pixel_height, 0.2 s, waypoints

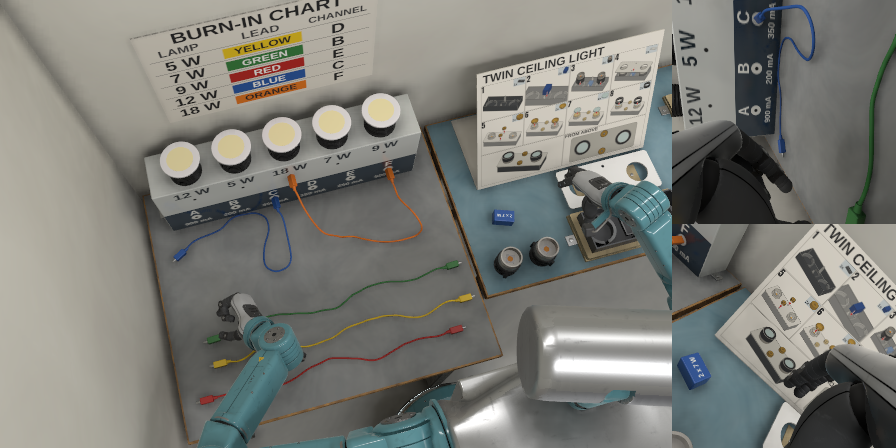R 489 1292 531, 2 100 -7, -27 8 96, 96, tips 15 -12 123, 21 106 124, 4 106 125. L -248 1369 303, -67 73 -13, 17 -2 -99, 18, tips 15 -24 124, 15 -70 125, 7 -43 74. Base. Camera 1445, -1 93 36, 100 1 0

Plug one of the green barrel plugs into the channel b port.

R575206153 L215330054502493498501t500500500i500499500m500500500 B500500500
